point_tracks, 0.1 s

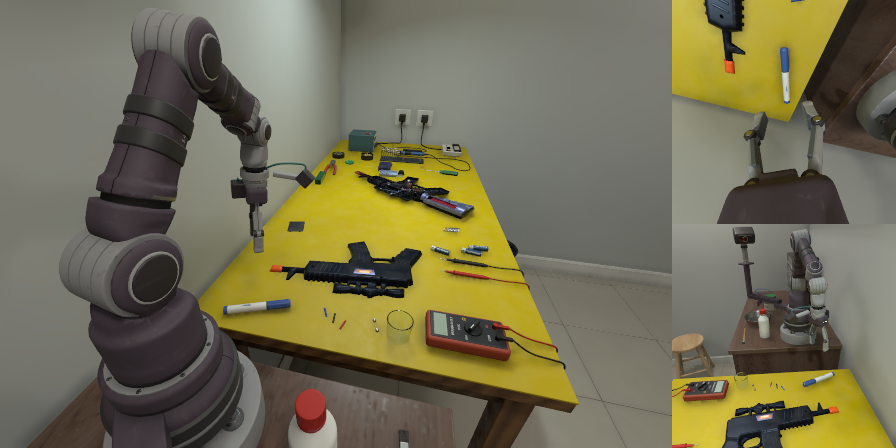R -144 22 547, -10 87 48, 34 49 -80, 45. Camera 1231, 0 -86 -50
0: (253.8, 172.5, 0.489)
1: (253.3, 226.4, 0.573)
2: (258.0, 245.2, 0.520)

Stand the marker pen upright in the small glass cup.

0: (275.5, 205.9, 0.520)
1: (262.6, 251.0, 0.601)
2: (264.3, 272.2, 0.547)
